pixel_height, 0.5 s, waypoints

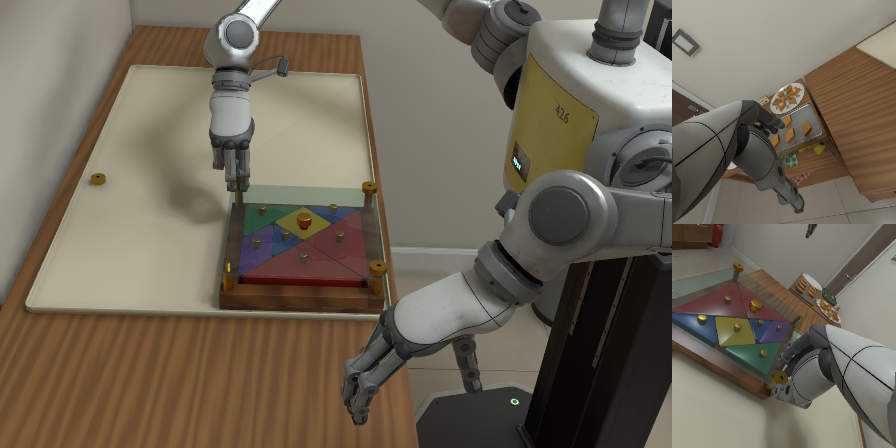R -122 717 1156, 0 100 -1, 1 -1 -100, 19, tips 15 32 134, 26 67 135, 7 68 135, -11 47 60. L 112 576 557, 0 100 0, 97 0 24, 104, tips 9 10 133, 25 -112 135, 6 -113 135, -11 -113 131. Base. Camera 810, 3 57 82, 100 -6 0

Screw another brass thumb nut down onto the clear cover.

R238177094500500501516t499493500i499509500m500509500r500499505 L413385234 B500500500
